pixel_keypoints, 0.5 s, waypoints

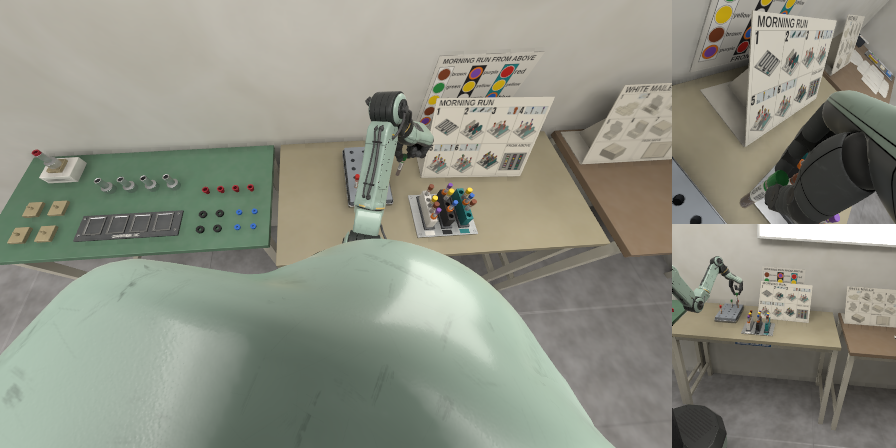R 224 -221 796, -1 43 90, 93 -34 17, 4, tips 20 40 149, 21 73 150, 8 53 84, -13 50 75. Base. Camera 853, 0 -43 -90

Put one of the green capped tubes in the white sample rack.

R631365414609411426614409424t500504499i500496499m500500500r500500500
